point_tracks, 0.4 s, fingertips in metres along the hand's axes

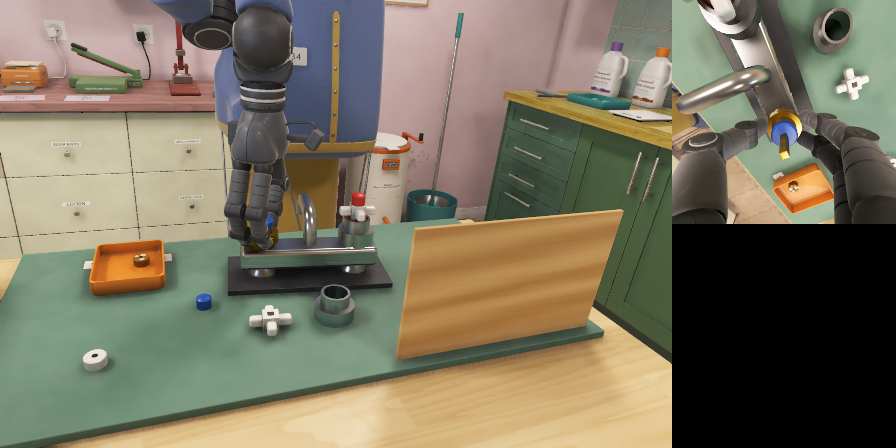R -109 4 730, -6 91 41, -25 39 -89, 37, tips 0 -32 176, 15 28 178, -15 28 178. Base. Camera 410, 6 -91 -41
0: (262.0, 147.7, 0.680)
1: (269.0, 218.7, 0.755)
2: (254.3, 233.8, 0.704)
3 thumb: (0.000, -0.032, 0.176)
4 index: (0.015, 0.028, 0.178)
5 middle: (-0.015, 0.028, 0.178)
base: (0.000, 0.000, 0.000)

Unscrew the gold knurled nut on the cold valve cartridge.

0: (261.6, 147.4, 0.680)
1: (270.2, 218.2, 0.757)
2: (252.0, 234.2, 0.702)
3 thumb: (0.000, -0.035, 0.176)
4 index: (0.015, 0.032, 0.178)
5 middle: (-0.015, 0.032, 0.178)
